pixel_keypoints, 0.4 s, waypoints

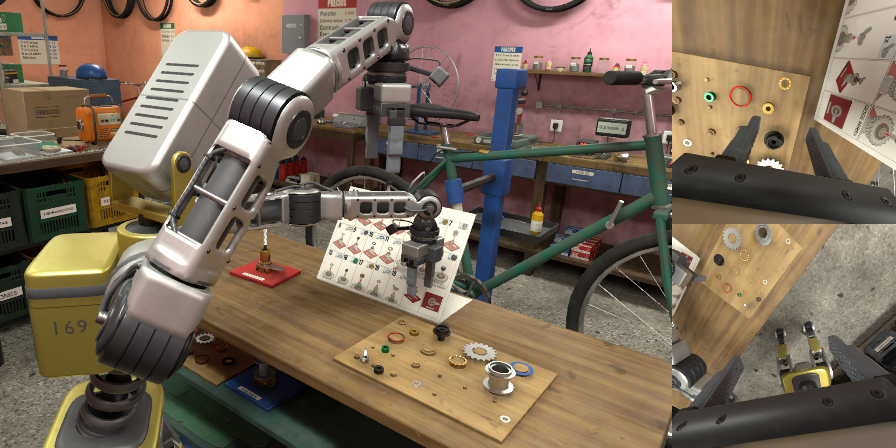R 75 -109 886, -3 95 31, 21 30 -93, 110. L 205 152 1312, -3 95 31, 69 -20 69, 60. Base. Camera 661, 3 -95 -31

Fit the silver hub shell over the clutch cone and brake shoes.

R550288498534390498558413498 L587523498593586498574599498 B500500406
